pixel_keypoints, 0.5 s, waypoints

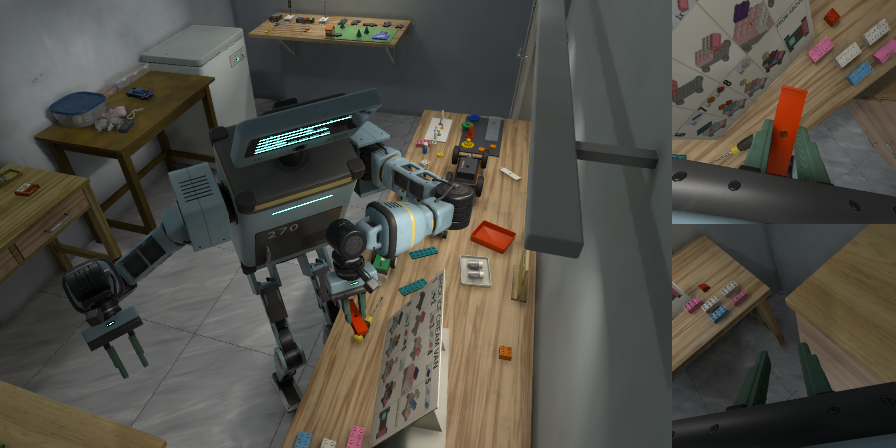R -436 309 1019, 45 89 4, -79 42 -45, 32. L 45 212 1104, 11 87 48, -94 25 -23, 25. Base. Camera 1127, -4 -76 -64

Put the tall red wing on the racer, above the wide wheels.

R273637501310700501287721501 L513570501510636501525629500 B431513655
